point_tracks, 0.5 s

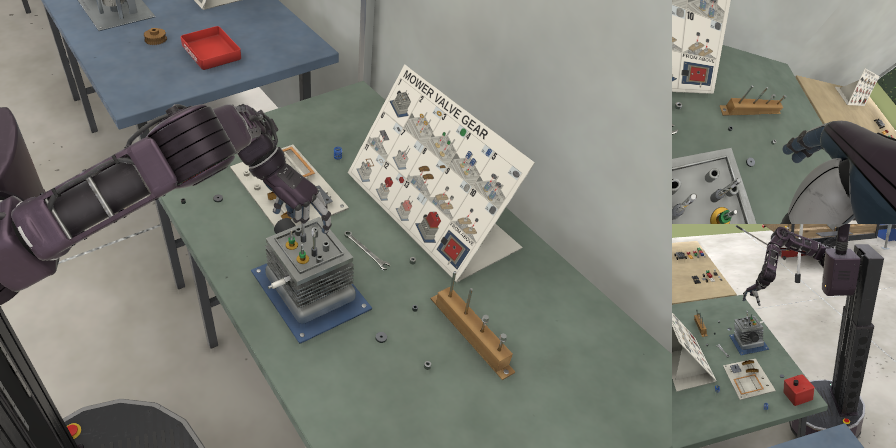R -63 -12 1198, 0 71 70, 91 30 -29, 81, tips 13 -10 103, 20 89 104, 5 90 105, -8 34 55, -18 32 50. Base. Camera 1080, 1 -71 -70
0: (298.0, 165.0, 1.114)
1: (275.7, 208.3, 1.213)
2: (325.6, 224.7, 1.184)
3: (0.013, -0.010, 0.103)
4: (0.020, 0.089, 0.104)
5: (0.005, 0.090, 0.105)
6: (-0.008, 0.034, 0.055)
7: (-0.018, 0.032, 0.050)
base: (0.000, 0.000, 0.000)

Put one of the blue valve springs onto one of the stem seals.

0: (297.1, 165.5, 1.112)
1: (274.8, 208.9, 1.211)
2: (324.8, 225.3, 1.182)
4: (0.020, 0.090, 0.104)
5: (0.005, 0.089, 0.105)
base: (0.005, 0.011, 0.028)
